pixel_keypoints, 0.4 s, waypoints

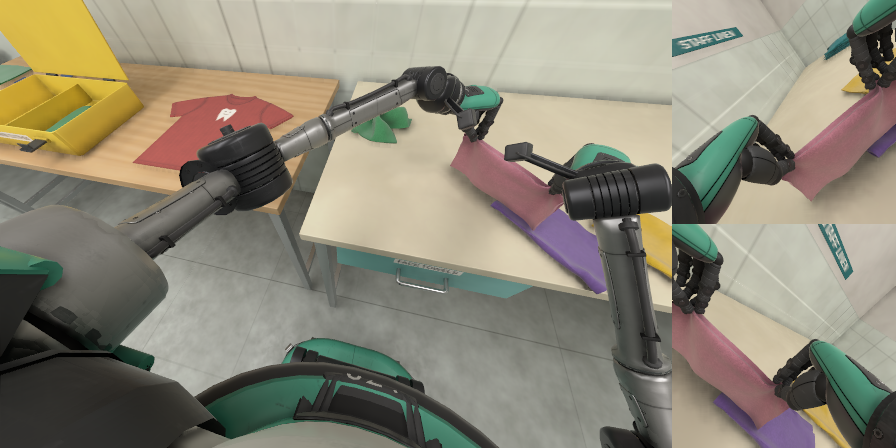R 422 -74 427, 33 24 91, 64 -77 -3, 0, tips 13 38 124, 23 51 126, 5 53 127, -13 47 121, -27 49 109. L 328 -208 519, 43 39 81, -85 48 23, 0, tips 17 -39 125, 22 -52 126, 5 -53 125, -12 -47 122, -27 -49 109. Base. Head 14 49. Camera 1266, -4 -55 -83

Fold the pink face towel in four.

R723438557685480543691468543t507536482i495478489m500488494r500500500l500501500 L615339547612400537620393537t503465481i497521489m500509495r500499500l500499500 B500500500
